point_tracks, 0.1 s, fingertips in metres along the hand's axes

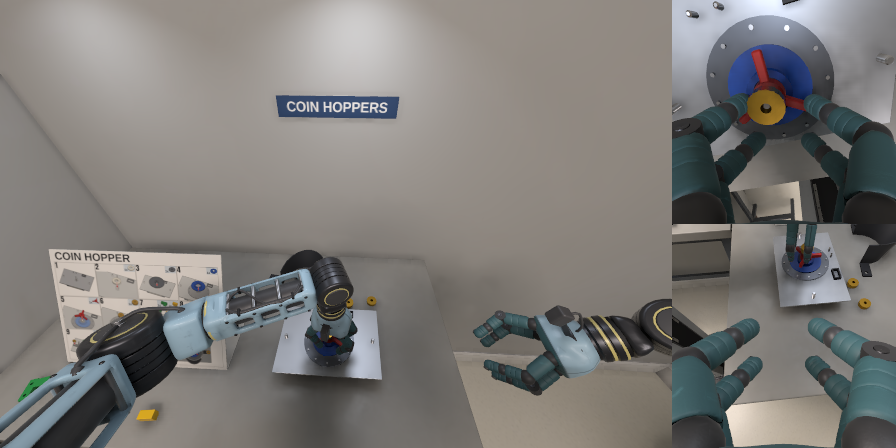R 274 228 415, -77 41 48, 15 -62 77, 38, tips 19 -27 131, 19 27 131, -19 27 131, -19 -27 131. L -10 276 561, 0 78 63, 95 19 -23, 41, tips 19 23 131, 19 -34 132, -19 -24 131, -19 24 131. Base. Camera 665, 0 -78 -63
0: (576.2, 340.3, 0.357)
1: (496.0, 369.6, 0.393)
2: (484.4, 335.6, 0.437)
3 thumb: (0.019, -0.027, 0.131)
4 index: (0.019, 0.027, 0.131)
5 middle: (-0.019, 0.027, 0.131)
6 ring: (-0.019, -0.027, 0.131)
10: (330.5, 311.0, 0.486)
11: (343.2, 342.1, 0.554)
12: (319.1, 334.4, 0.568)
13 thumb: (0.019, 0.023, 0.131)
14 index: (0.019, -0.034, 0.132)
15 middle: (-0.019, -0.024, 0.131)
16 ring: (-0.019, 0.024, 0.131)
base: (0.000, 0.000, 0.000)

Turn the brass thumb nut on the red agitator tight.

0: (576.5, 340.1, 0.358)
1: (496.4, 369.3, 0.393)
2: (484.8, 335.4, 0.438)
3 thumb: (0.019, -0.026, 0.131)
5 middle: (-0.019, 0.028, 0.131)
6 ring: (-0.019, -0.028, 0.130)
10: (325.9, 300.3, 0.505)
11: (337.2, 330.9, 0.575)
12: (317.5, 324.6, 0.587)
13 thumb: (0.019, 0.024, 0.132)
14 index: (0.019, -0.023, 0.131)
